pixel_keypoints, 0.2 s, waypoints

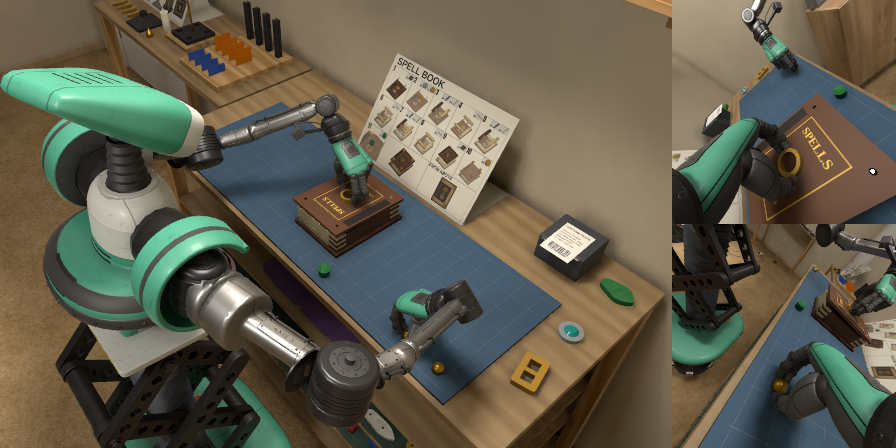R 153 232 1281, 0 72 70, -64 -53 55, 19, tips 15 29 124, 24 63 125, 6 62 125, -10 43 56, -22 41 51. L 33 -77 1489, 1 72 70, -60 -55 58, 37, tips 14 -19 124, 23 -72 125, 7 -71 126, -10 -43 56, -22 -42 51. Base. Camera 1081, 0 -72 -70

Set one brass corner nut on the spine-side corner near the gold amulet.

R575607500574666503566655497t500507498i499496499m500497499r500500500l500500500 L513399504507449501517462506t500497500i500502500m500501500r500500500l501501501 B500500500
